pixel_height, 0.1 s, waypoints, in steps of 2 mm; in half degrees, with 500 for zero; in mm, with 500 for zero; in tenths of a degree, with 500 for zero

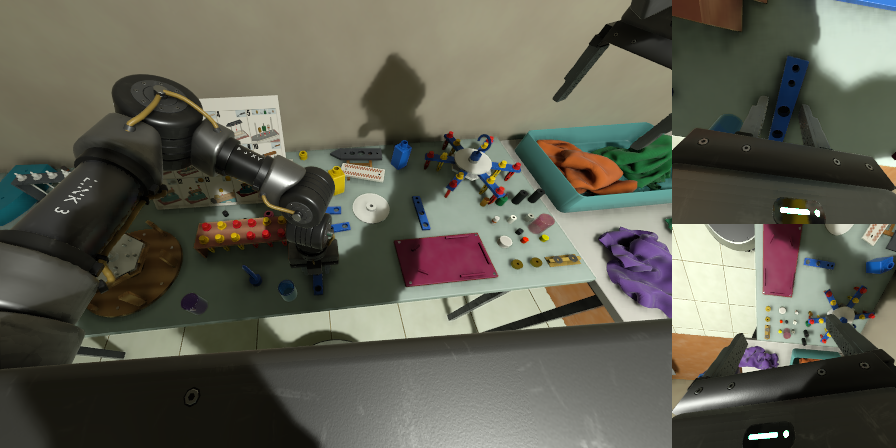R 375 208 317, 0 100 0, -43 0 90, 110. L -51 611 248, 0 100 0, 100 0 9, 44. Base. Camera 1450, 0 84 54, 100 0 0

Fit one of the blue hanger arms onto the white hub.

R602113621 L316269417500499500500 B500500499
